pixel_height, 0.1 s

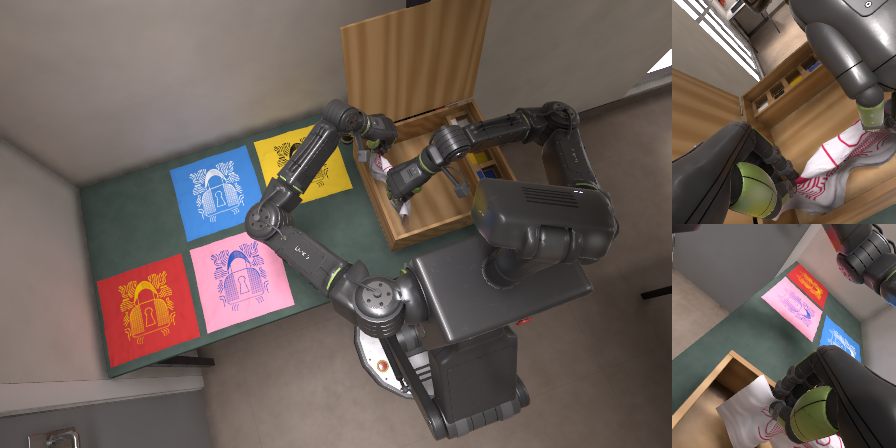R 138 1028 418, 0 100 1, -93 0 -37, 0, tips 18 40 122, 23 53 125, 5 45 124, -13 47 122, -27 49 109. L 90 1029 564, 1 100 0, -94 0 -33, 0, tips 15 -40 122, 22 -49 125, 3 -44 124, -12 -47 122, -28 -49 110. Base. Camera 1194, -3 95 32, 100 3 0

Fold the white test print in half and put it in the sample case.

R400201146500500500500t501527486i496481491m500494496r500500500l500500500 L379152145500500500500t504471485i497516491m502506496l500499500 B500500500
